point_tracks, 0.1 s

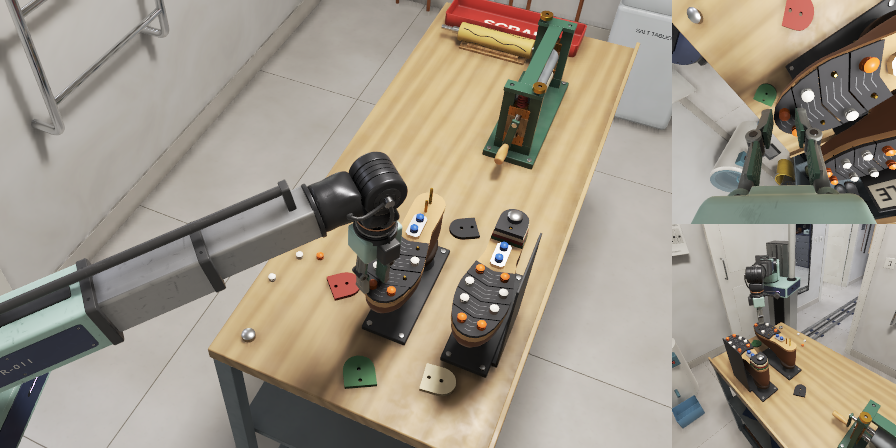R 62 91 1258, 1 66 75, 83 -42 37, 29. Base. Camera 1210, -1 -66 -75
0: (374.2, 230.4, 1.167)
1: (360.0, 283.2, 1.249)
2: (383.4, 270.3, 1.266)
base: (0.000, 0.000, 0.000)

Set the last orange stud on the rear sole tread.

0: (368.1, 215.2, 1.164)
1: (354.5, 269.3, 1.245)
2: (377.7, 256.2, 1.263)
